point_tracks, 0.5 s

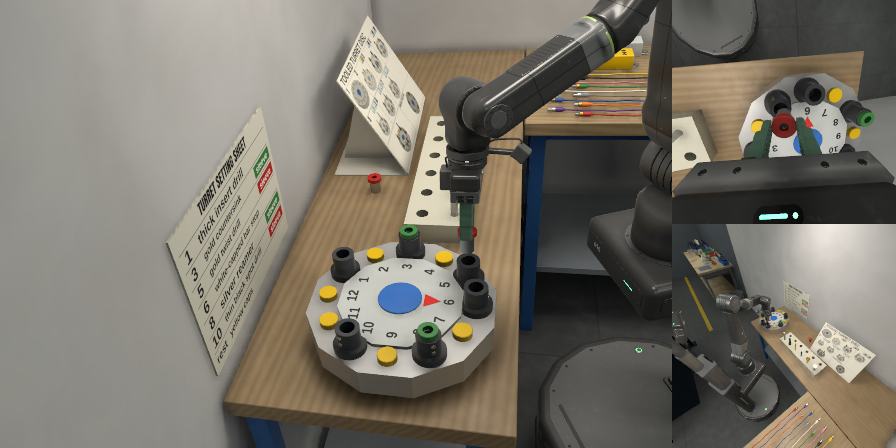R 229 7 1113, 9 89 45, -25 46 -85, 33. Base. Camera 895, -13 -79 -60
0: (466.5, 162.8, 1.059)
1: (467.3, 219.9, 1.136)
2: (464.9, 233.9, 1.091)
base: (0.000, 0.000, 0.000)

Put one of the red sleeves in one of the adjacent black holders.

0: (467.9, 169.4, 1.065)
1: (468.5, 227.7, 1.135)
2: (466.8, 237.9, 1.102)
